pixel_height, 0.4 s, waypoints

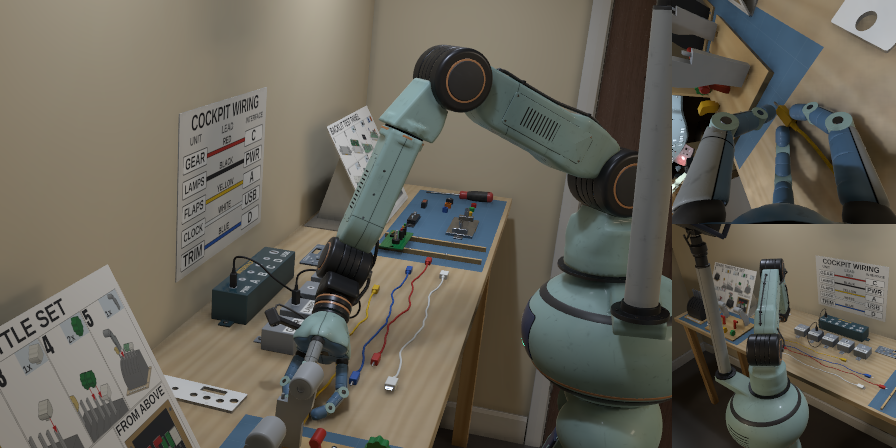R 1 619 1120, -19 64 -74, 16 76 63, 20, tips 0 -19 147, 16 7 146, -16 7 145. Base. Camera 636, 2 29 96, 100 -7 0

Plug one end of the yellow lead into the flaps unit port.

R305408015500500500481t500495500i485494493m515493494 B500500500
